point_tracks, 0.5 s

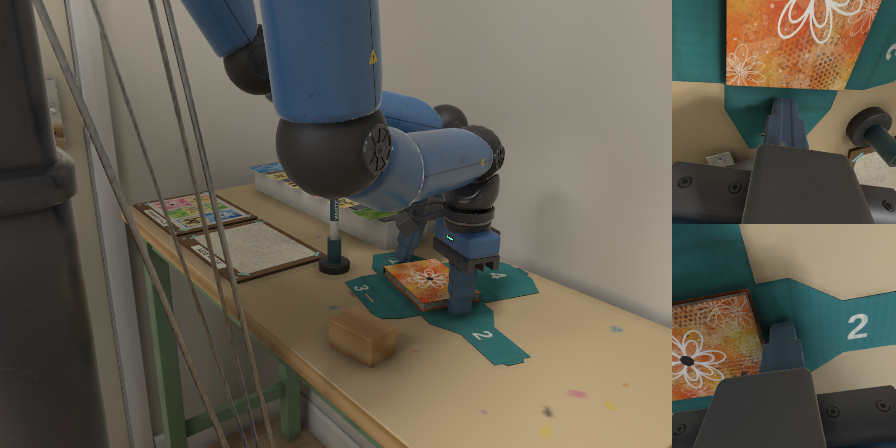R 180 117 837, 0 94 34, 35 32 -88, 0. L 117 51 997, -27 93 25, -90 -15 -41, 0. Base. Camera 410, 0 -94 -34
0: (465.9, 226.4, 0.796)
1: (455.5, 301.1, 0.846)
2: (462.9, 307.3, 0.828)
10: (424.3, 186.9, 0.967)
11: (398.1, 252.0, 0.993)
12: (408.0, 253.5, 1.002)
base: (0.000, 0.000, 0.000)

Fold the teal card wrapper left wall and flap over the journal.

0: (468.7, 236.7, 0.771)
1: (457.8, 313.2, 0.820)
2: (465.5, 319.9, 0.803)
10: (419.0, 181.1, 0.979)
11: (382.1, 242.7, 0.994)
12: (404.2, 248.4, 1.013)
